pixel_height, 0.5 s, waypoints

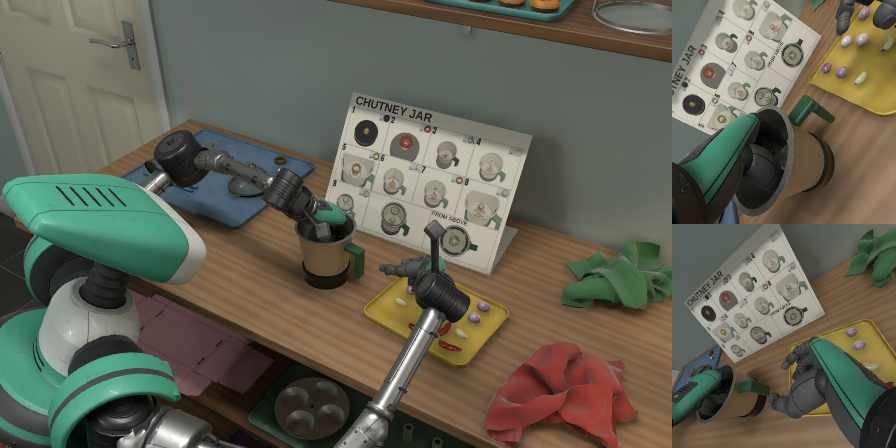R 109 753 916, -66 41 63, 75 28 60, 25, tips 15 19 124, 15 75 125, 7 43 74, -10 40 66, -21 39 60. L -25 809 1041, -10 98 15, -80 1 -60, 21, tips 15 -22 125, 15 -72 126, 6 -44 72, -10 -40 64, -22 -39 58. Base. Camera 878, 0 58 81, 100 0 0

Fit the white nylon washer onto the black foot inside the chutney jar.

R396265125500500500501t500500500m500500500r500500500l500501499 L325255049500500500497t500499500i500501500m500500500r500500500l500500501 B500500500
